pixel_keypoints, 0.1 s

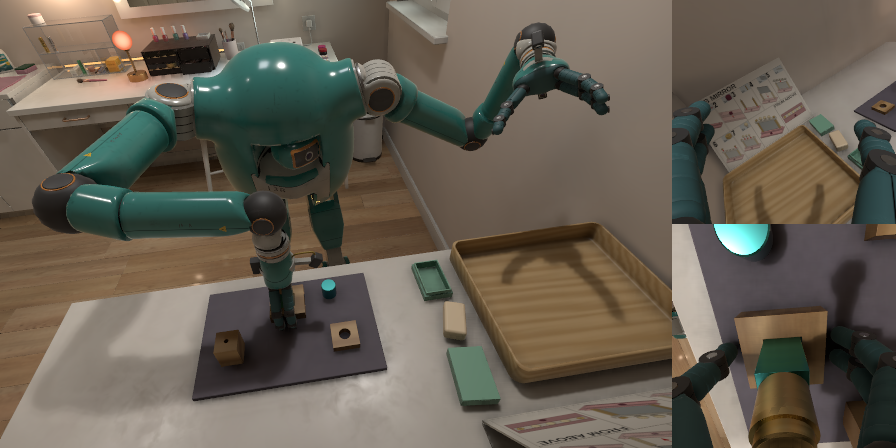R -100 158 697, 6 75 66, 11 65 -75, 86, tips 0 -52 145, 12 50 147, -12 51 147. L 353 -182 572, -23 81 -54, -83 12 54, 126, tips 0 75 145, 12 -74 147, -12 -74 147. Base. Camera 604, -6 -74 -67

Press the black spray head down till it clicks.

R440556500450587497450647503t500502500i500499500m500499500 L702277498661356498763317498 B500500500
